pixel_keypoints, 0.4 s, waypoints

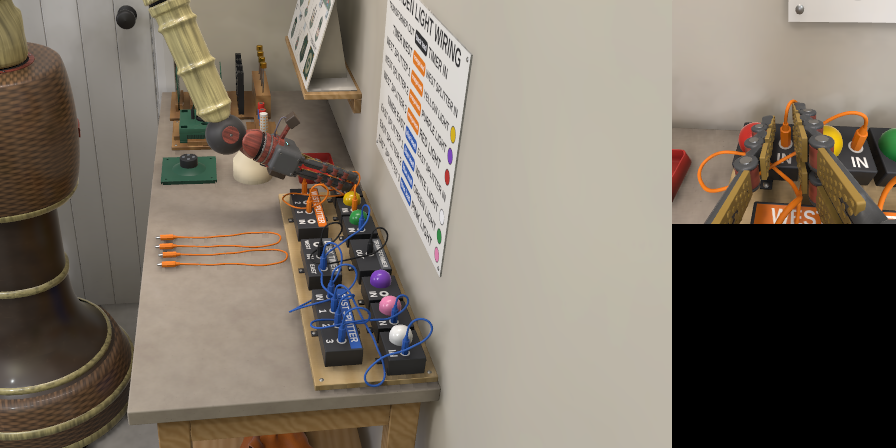R 17 -101 1644, 87 29 41, 24 48 -84, 19. Base. Camera 831, 5 -86 -51

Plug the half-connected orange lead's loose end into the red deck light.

R461393494503423501508436497 B500500500
